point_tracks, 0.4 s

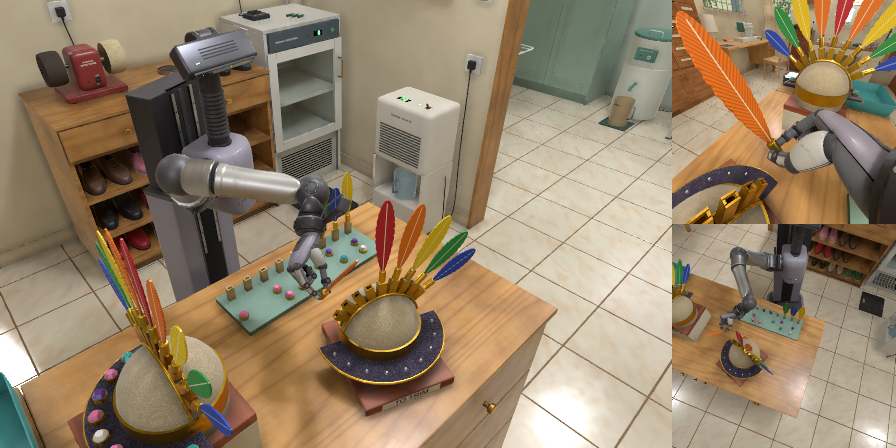R -26 128 907, 49 87 2, -73 43 -54, 2, tips 13 30 104, 13 51 105, 6 38 53, -8 36 46. Base. Camera 839, -1 -81 -58
0: (290.1, 235.4, 0.904)
1: (325.4, 287.4, 0.912)
2: (316.8, 293.1, 0.901)
3: (0.013, 0.030, 0.104)
4: (0.013, 0.051, 0.105)
5: (0.006, 0.038, 0.053)
6: (-0.008, 0.036, 0.046)
base: (0.000, 0.000, 0.000)

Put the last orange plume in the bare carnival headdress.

0: (305.3, 224.9, 0.935)
1: (342.8, 272.9, 0.906)
2: (334.2, 277.9, 0.899)
3: (0.014, 0.042, 0.101)
4: (0.015, 0.041, 0.102)
5: (0.006, 0.038, 0.052)
